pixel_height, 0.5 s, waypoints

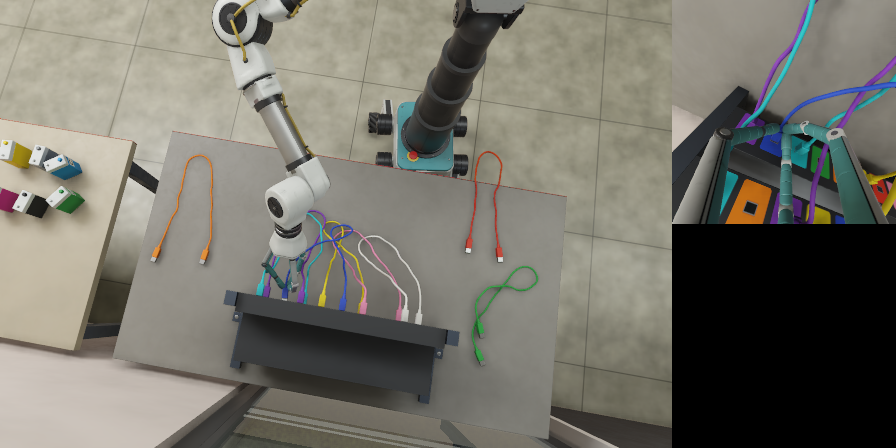R -124 1134 68, -8 82 -56, 98 -4 -19, 4, tips 0 -14 200, 7 0 198, 0 5 196. Base. Camera 1218, 0 98 20, 100 0 0

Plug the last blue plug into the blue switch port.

R288286085498498500496t500510499i493500498m504482497 B500500501
